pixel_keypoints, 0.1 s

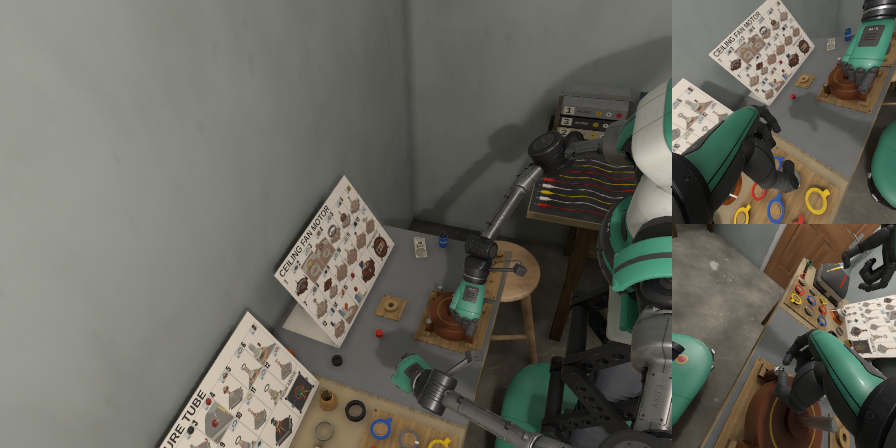R 358 271 1318, 14 71 69, -43 67 -60, 4, tips 17 34 107, 18 60 109, 7 45 62, -10 42 57, -22 41 51. L 195 355 1108, 29 62 73, 52 54 -66, 31, tips 16 -15 107, 16 -78 108, 6 -44 75, -10 -40 66, -22 -39 59. Base. Camera 1235, -13 -71 -70

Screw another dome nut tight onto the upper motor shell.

R648597505647632506644646503t500494500i499506499m500498507r500499504l501499505 L577704500595753498578723502t500500501i500500501m499500500r500500500l500500500
